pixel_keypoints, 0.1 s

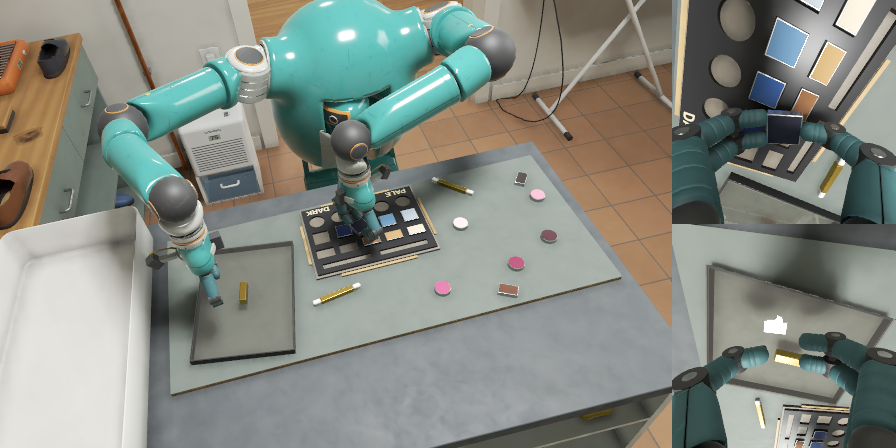R -226 119 994, 10 67 73, -37 -66 65, 27, tips 0 -23 129, 12 21 130, -12 22 130. L 50 11 1106, 10 66 74, 56 58 -60, 28, tips 0 23 129, 12 -22 130, -12 -22 130. Base. Camera 877, -10 -67 -74

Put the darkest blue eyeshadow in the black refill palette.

R359533501381609500375580500t500501500i500499500m500500500 L492445510502515513495499506t500497499i500504499m500504499 B500500500
